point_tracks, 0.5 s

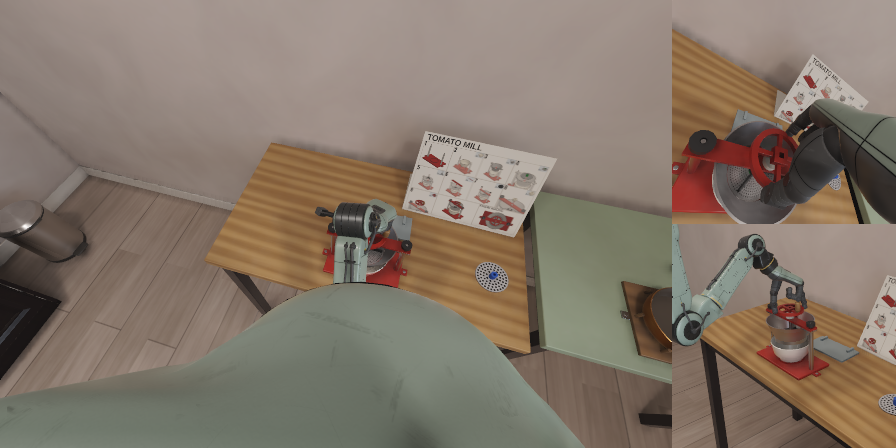R 100 24 831, 4 55 84, 57 -70 43, 61, tips 20 4 149, 20 115 151, 8 54 76, -14 51 67. Camera 941, 0 -52 -85
0: (372.6, 206.6, 0.731)
1: (362.1, 241.5, 0.814)
2: (376.8, 221.5, 0.849)
3: (0.020, 0.004, 0.149)
4: (0.020, 0.115, 0.151)
5: (0.008, 0.054, 0.076)
6: (-0.014, 0.051, 0.067)

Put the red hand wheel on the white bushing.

0: (372.1, 209.6, 0.742)
1: (363.1, 241.8, 0.828)
2: (375.0, 225.7, 0.857)
3: (0.020, 0.015, 0.149)
4: (0.020, 0.104, 0.153)
5: (0.008, 0.053, 0.077)
6: (-0.013, 0.051, 0.068)
